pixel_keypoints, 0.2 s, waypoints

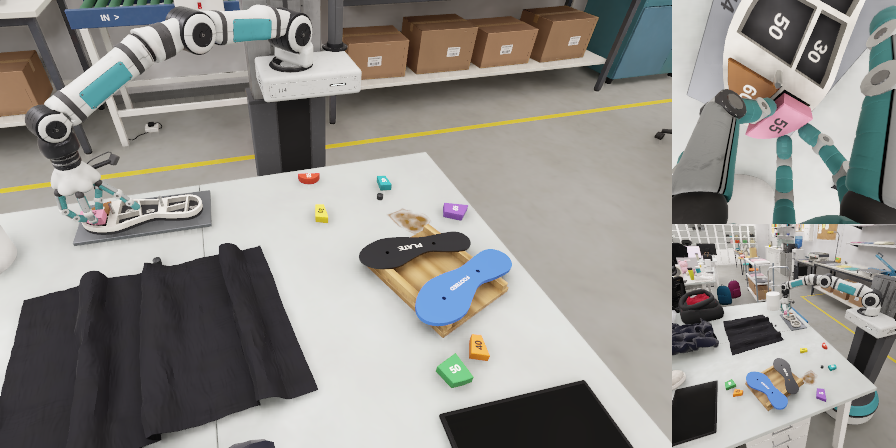R -628 -28 1070, -1 75 66, -13 65 -75, 32, tips 0 -26 147, 104 -34 137, 14 19 147, -13 18 146, -104 -34 136. Base. Camera 765, 2 -75 -66

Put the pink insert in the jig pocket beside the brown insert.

R239428503262478498253492508t500503499i500500500m499497499r501499499l500500500
